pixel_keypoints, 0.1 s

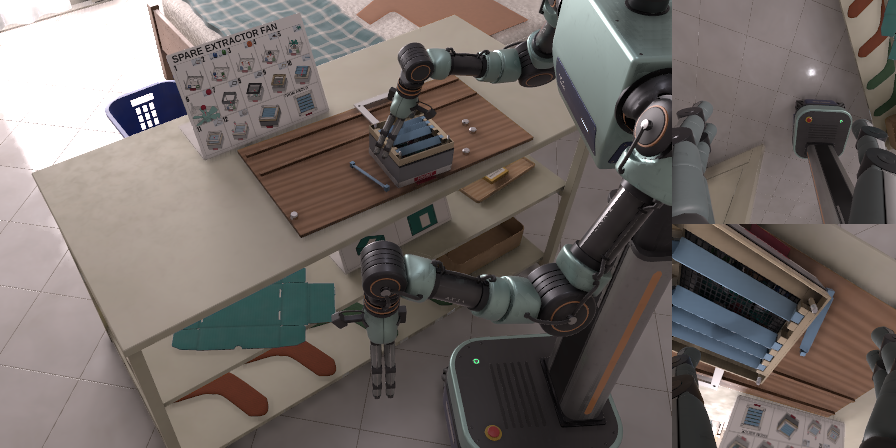R 157 -233 1715, -11 59 80, -51 65 -56, 126, tips 0 -87 139, 12 85 140, -12 86 140. L 78 236 1197, 2 70 71, -6 -71 70, 126, tips 0 75 145, 12 -74 147, -12 -74 147. Base. Camera 1214, -2 -70 -71

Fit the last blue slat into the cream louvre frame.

R556317500553343501542398495t500501500i500500500m500500500 L544633500538644500546746500 B500500500
